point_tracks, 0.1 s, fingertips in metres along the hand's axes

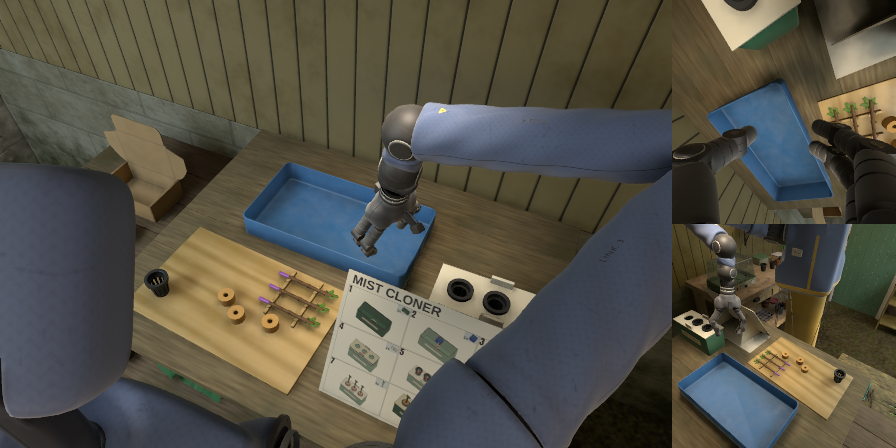R 110 21 1127, -1 45 89, -82 51 -27, 70, tips 0 -47 176, 15 46 178, -15 45 178. Base. Camera 1068, -1 -68 -74
0: (390.1, 206.5, 1.020)
1: (399.9, 222.1, 1.140)
2: (368.2, 242.7, 1.115)
3 thumb: (0.000, -0.047, 0.176)
4 index: (0.015, 0.046, 0.178)
5 middle: (-0.015, 0.045, 0.178)
base: (0.000, 0.000, 0.000)

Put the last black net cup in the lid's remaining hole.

0: (367.0, 199.5, 1.030)
1: (378.8, 212.5, 1.151)
2: (346.7, 233.3, 1.129)
5 middle: (-0.015, 0.046, 0.178)
